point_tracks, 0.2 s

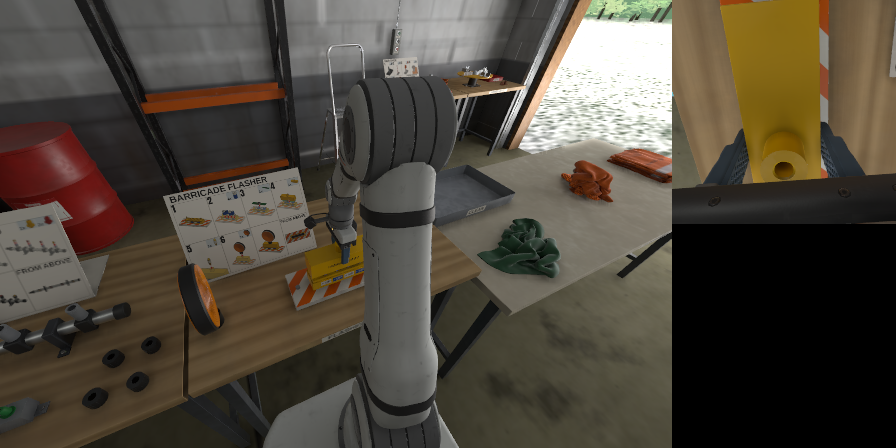R 13 87 774, 0 75 66, -40 -60 69, 60. Base. Camera 1559, 0 -75 -66
0: (339.6, 221.7, 0.695)
1: (344.6, 260.3, 0.747)
2: (334.0, 242.6, 0.802)
base: (0.000, 0.000, 0.000)

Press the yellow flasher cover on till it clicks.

0: (339.6, 225.7, 0.704)
1: (343.8, 262.5, 0.759)
2: (334.6, 246.9, 0.807)
